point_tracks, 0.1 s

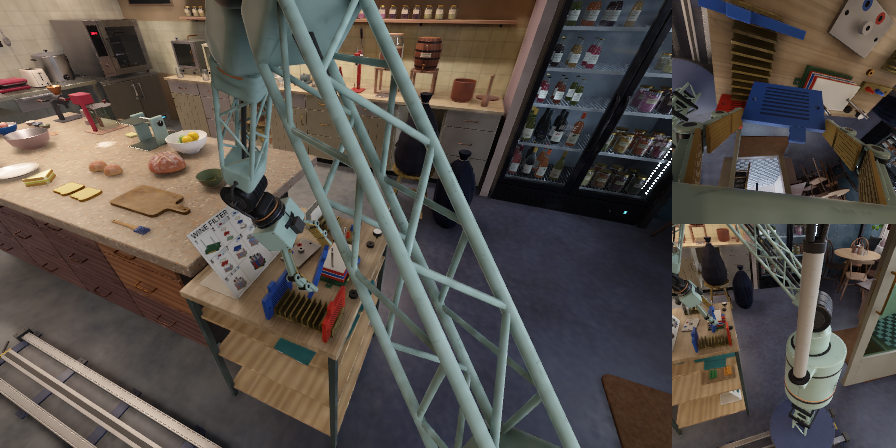R -51 126 884, 49 62 62, 23 -77 59, 150. Base. Head -16 37. Camera 1666, 0 -80 -60
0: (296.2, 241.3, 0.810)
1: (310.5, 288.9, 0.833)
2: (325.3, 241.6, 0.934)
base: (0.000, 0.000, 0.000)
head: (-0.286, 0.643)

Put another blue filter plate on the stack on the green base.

0: (306.0, 236.5, 0.808)
1: (315.8, 281.9, 0.849)
2: (328.9, 236.7, 0.938)
head: (-0.284, 0.643)
